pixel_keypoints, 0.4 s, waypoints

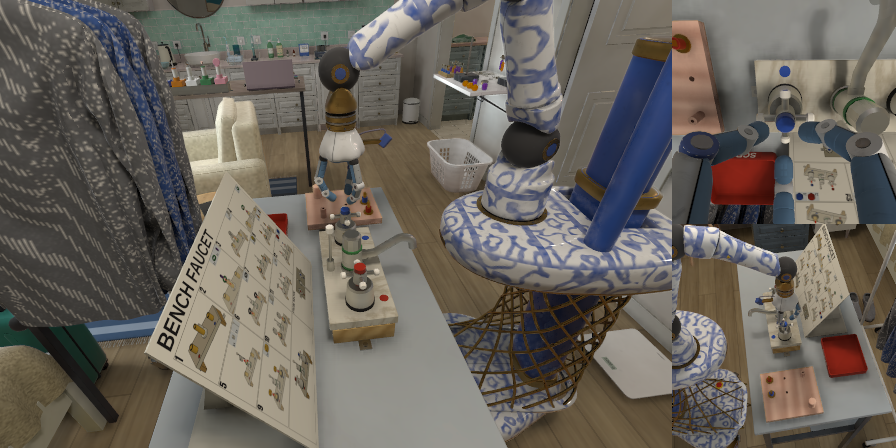R 17 -66 732, 5 83 56, -41 53 -75, 31, tips 0 -24 147, 20 12 146, -21 12 147. Base. Camera 536, -4 -83 -56

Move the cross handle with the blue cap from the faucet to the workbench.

R506395522512461523502480517t500500500i500500500m500500500 B500500500
